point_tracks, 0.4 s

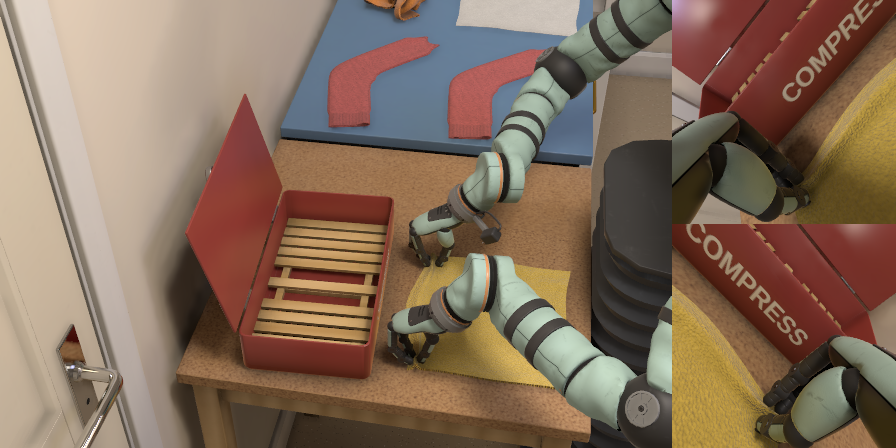R 150 59 1509, 0 76 65, -98 -13 16, 7, tips 12 20 104, 17 39 104, 3 40 105. L 109 192 1354, 1 76 65, 98 12 -15, 1, tips 11 -23 104, 16 -36 103, 4 -38 104. Base. Camera 1039, -4 -76 -65
0: (431.0, 202.3, 1.431)
1: (434.3, 259.9, 1.507)
2: (418.0, 257.7, 1.511)
3: (0.012, 0.020, 0.104)
4: (0.017, 0.039, 0.104)
5: (0.003, 0.040, 0.105)
10: (412.9, 295.9, 1.276)
11: (416.2, 354.7, 1.352)
12: (401.7, 352.6, 1.355)
13: (0.011, -0.023, 0.104)
14: (0.016, -0.036, 0.103)
15: (0.004, -0.038, 0.104)
base: (0.000, 0.000, 0.000)

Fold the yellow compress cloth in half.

0: (438.8, 192.1, 1.414)
1: (439.7, 250.5, 1.491)
2: (427.4, 248.9, 1.494)
3: (0.017, 0.057, 0.090)
4: (0.015, 0.021, 0.094)
5: (0.004, 0.028, 0.099)
10: (420.7, 285.9, 1.258)
11: (422.8, 346.0, 1.335)
12: (409.1, 344.0, 1.338)
13: (0.017, -0.058, 0.089)
14: (0.014, -0.018, 0.093)
15: (0.004, -0.029, 0.098)
